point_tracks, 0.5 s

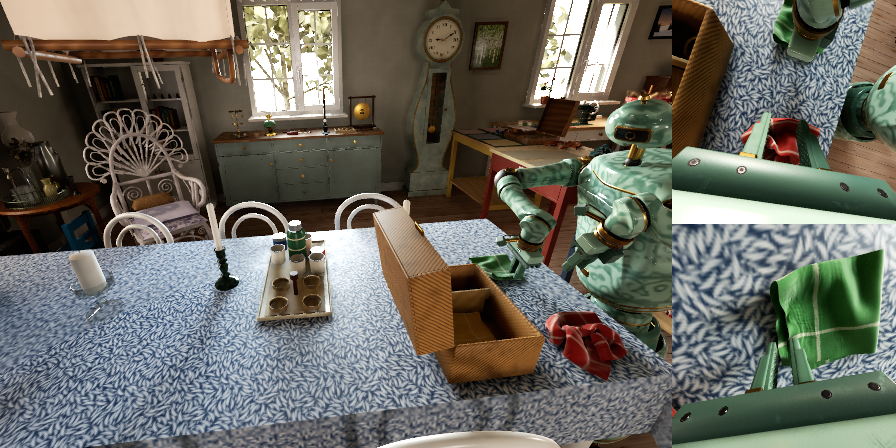R 611 166 1080, 1 80 60, -10 -59 80, 16. L 632 109 837, -6 63 77, 98 -12 18, 34. Base. Camera 683, -3 -90 -44
0: (526.4, 245.0, 1.008)
1: (517.1, 275.6, 1.066)
2: (511.1, 267.9, 1.095)
10: (607.0, 236.9, 0.744)
11: (582.5, 262.6, 0.842)
12: (565.4, 265.6, 0.832)
base: (0.000, 0.000, 0.000)

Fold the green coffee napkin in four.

0: (522.1, 226.1, 1.018)
1: (515.7, 259.6, 1.062)
2: (509.3, 253.4, 1.094)
10: (607.0, 236.7, 0.744)
11: (582.4, 262.5, 0.842)
12: (565.4, 265.4, 0.832)
